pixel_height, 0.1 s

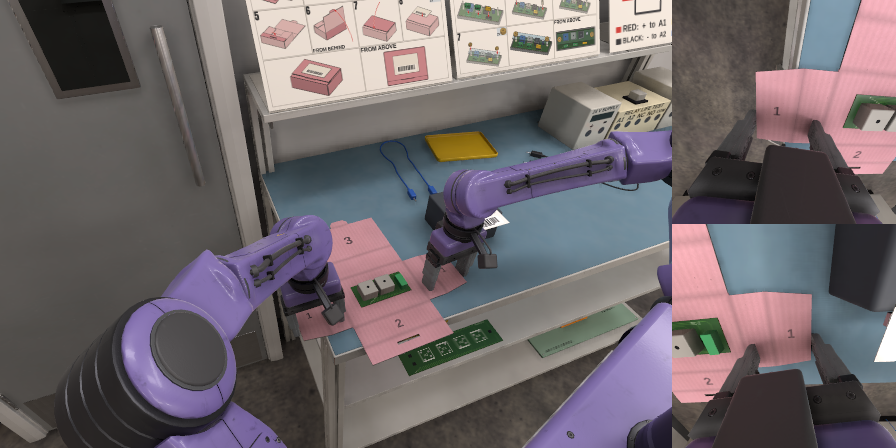R 222 633 529, -3 100 -2, 89 4 46, 75. L -34 634 424, 9 100 3, 95 -9 30, 75. Base. Camera 646, 0 68 73, 100 0 0

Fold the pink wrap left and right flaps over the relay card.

R443275012499500502498 L317318012500500499499 B500500500
